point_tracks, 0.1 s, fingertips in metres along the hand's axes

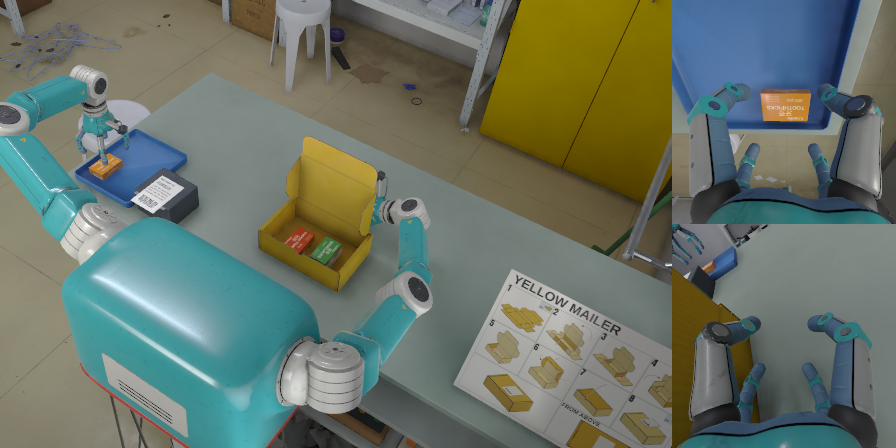R 31 -51 1714, -75 -15 65, 46 59 66, 70, tips 0 -41 123, 42 0 123, 0 42 123, -42 0 123. L -620 -204 1729, -8 67 74, 24 73 -64, 92, tips 0 53 123, 53 0 123, 0 -53 123, -53 0 123. Base. Camera 2072, 9 -67 -73
0: (382.4, 209.7, 1.636)
1: (338.9, 193.2, 1.684)
2: (354.0, 213.8, 1.743)
3 thumb: (0.000, -0.041, 0.123)
4 index: (0.042, 0.000, 0.123)
5 middle: (0.000, 0.042, 0.123)
6 ring: (-0.042, 0.000, 0.123)
10: (95.2, 111.3, 1.641)
11: (104.0, 161.0, 1.694)
12: (103.6, 133.5, 1.765)
13 thumb: (0.000, 0.053, 0.123)
14 index: (0.053, 0.000, 0.123)
15 middle: (0.000, -0.053, 0.123)
16 ring: (-0.053, 0.000, 0.123)
base: (0.000, 0.000, 0.000)

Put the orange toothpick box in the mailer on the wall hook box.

0: (382.5, 209.7, 1.635)
1: (339.0, 193.3, 1.684)
2: (354.1, 213.8, 1.743)
10: (94.1, 111.8, 1.643)
11: (102.7, 161.5, 1.696)
12: (102.3, 133.8, 1.767)
